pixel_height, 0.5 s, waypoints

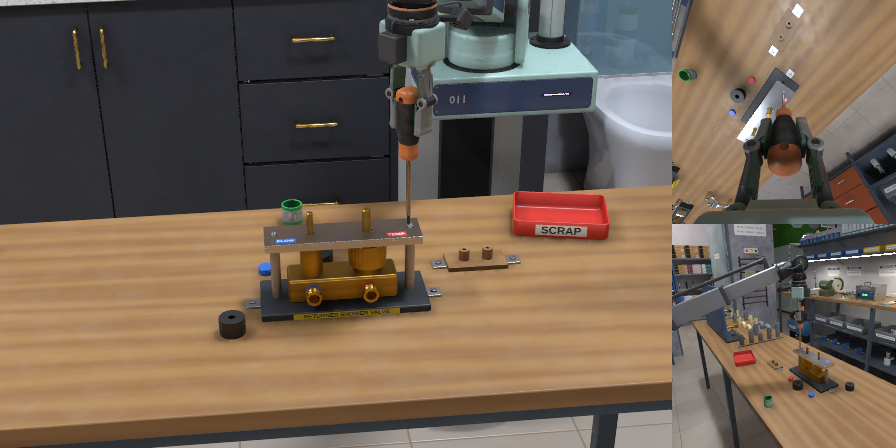R 88 524 1309, 0 100 0, 69 0 -72, 30. Base. Camera 798, -1 46 89, 100 2 0

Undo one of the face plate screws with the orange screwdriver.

R409118275500645500491 B500500500
